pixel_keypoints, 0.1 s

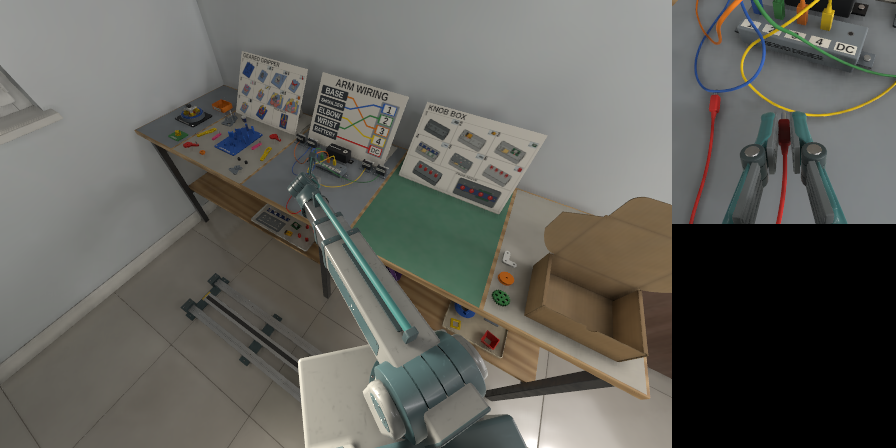R -83 -171 1005, 9 -25 96, 99 14 -5, 10. Base. Camera 1561, 0 -61 -79

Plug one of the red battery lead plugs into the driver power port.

R474417480477423486482425486 B500500500
